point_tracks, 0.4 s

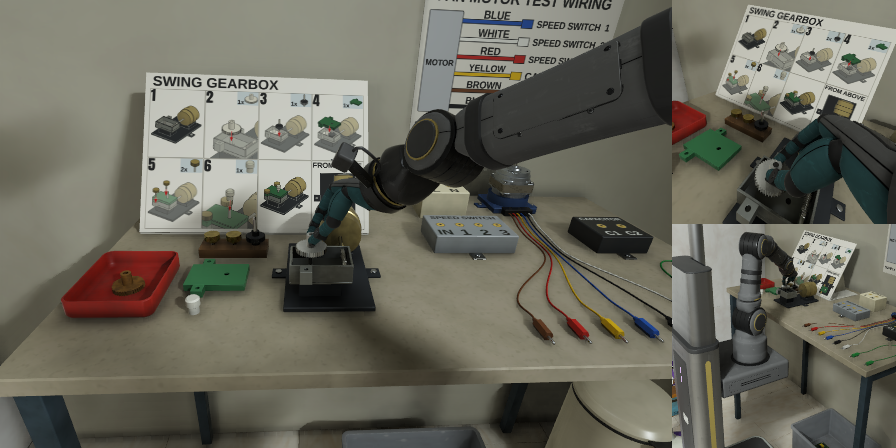R -30 14 520, -59 75 29, -15 -46 88, 2, tips 13 28 104, 13 48 105, 6 37 53. Base. Camera 1179, 4 -90 -42
0: (367.4, 162.5, 0.485)
1: (313.5, 237.3, 0.510)
2: (311.8, 229.5, 0.530)
3: (0.013, 0.028, 0.104)
4: (0.013, 0.048, 0.105)
5: (0.006, 0.037, 0.053)
base: (0.000, 0.000, 0.000)

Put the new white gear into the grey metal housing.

0: (366.5, 170.9, 0.490)
1: (312.8, 243.9, 0.516)
2: (311.3, 236.6, 0.534)
3: (0.014, 0.041, 0.099)
4: (0.015, 0.035, 0.100)
